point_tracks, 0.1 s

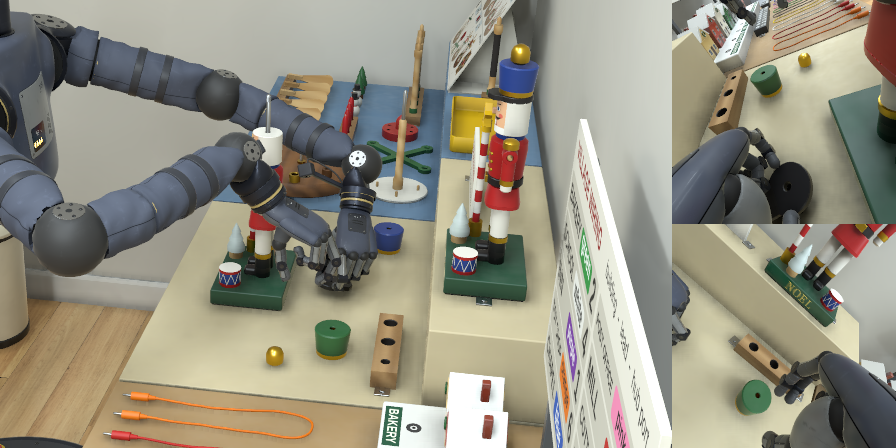R -51 77 1738, -5 90 42, 100 6 1, 37, tips 16 21 125, 24 73 126, 7 73 125, -10 40 66, -21 39 60. L -7 107 1991, -29 88 38, -16 -43 89, 30, tips 16 -16 108, 16 -77 107, 6 -44 68, -10 -41 60, -21 -40 55. Base. Camera 953, 5 -90 -42
0: (305.5, 202.4, 1.687)
1: (283.7, 271.8, 1.738)
2: (320.6, 273.9, 1.738)
3: (0.016, 0.021, 0.125)
4: (0.024, 0.073, 0.126)
5: (0.007, 0.073, 0.125)
6: (-0.010, 0.040, 0.066)
7: (-0.021, 0.039, 0.060)
10: (350.9, 223.6, 1.946)
11: (328.8, 276.4, 2.014)
12: (333.2, 289.8, 1.969)
13: (0.016, -0.016, 0.108)
14: (0.016, -0.077, 0.107)
15: (0.006, -0.044, 0.068)
16: (-0.010, -0.041, 0.060)
17: (-0.021, -0.040, 0.055)
base: (0.000, 0.000, 0.000)

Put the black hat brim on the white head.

0: (305.3, 202.3, 1.687)
1: (283.4, 271.7, 1.737)
2: (320.6, 273.8, 1.738)
10: (351.7, 209.8, 1.937)
11: (329.7, 265.7, 1.995)
12: (334.0, 274.9, 1.965)
13: (0.016, -0.021, 0.107)
14: (0.016, -0.072, 0.106)
15: (0.006, -0.044, 0.066)
16: (-0.010, -0.042, 0.058)
17: (-0.021, -0.041, 0.053)
